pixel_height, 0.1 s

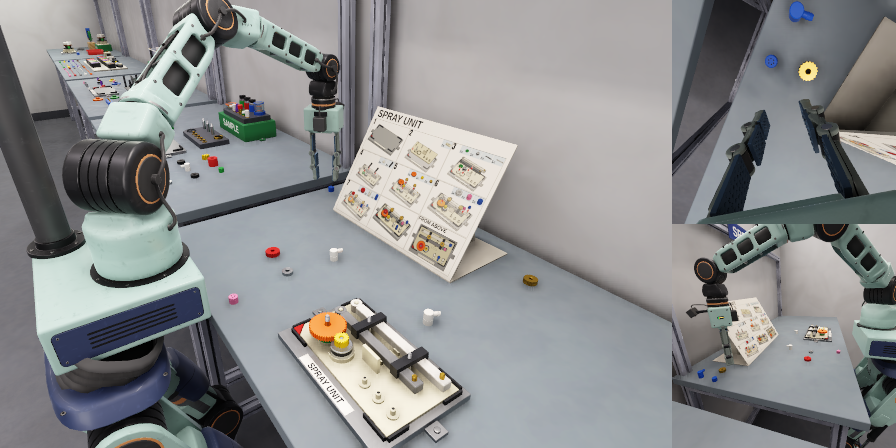R -35 439 1142, 1 100 -1, 97 -1 -25, 43. Base. Camera 525, -1 47 88, 100 1 0

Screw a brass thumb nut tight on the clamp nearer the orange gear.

R333169084500458501500 B500500500
